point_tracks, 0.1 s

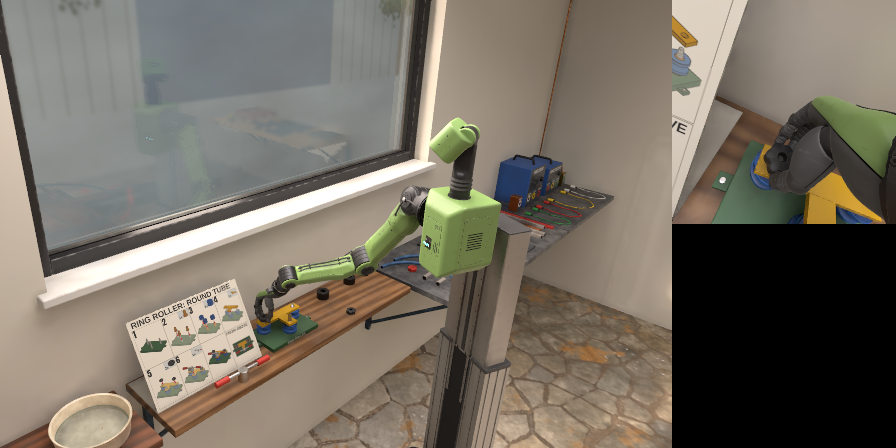R -275 354 2048, -10 96 26, -69 -26 68, 34, tips 13 21 125, 25 70 126, 5 70 125, -11 43 56. Base. Camera 1243, 5 -92 -40
0: (265.4, 286.4, 2.017)
1: (267.5, 318.2, 2.029)
2: (259.1, 312.9, 2.066)
3: (0.013, 0.021, 0.125)
4: (0.025, 0.070, 0.126)
5: (0.005, 0.070, 0.125)
6: (-0.011, 0.043, 0.056)
base: (0.000, 0.000, 0.000)

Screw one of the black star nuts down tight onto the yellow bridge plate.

0: (265.4, 286.6, 2.016)
1: (267.9, 318.7, 2.026)
2: (258.8, 313.1, 2.066)
3: (0.013, 0.019, 0.125)
4: (0.024, 0.074, 0.126)
5: (0.005, 0.074, 0.125)
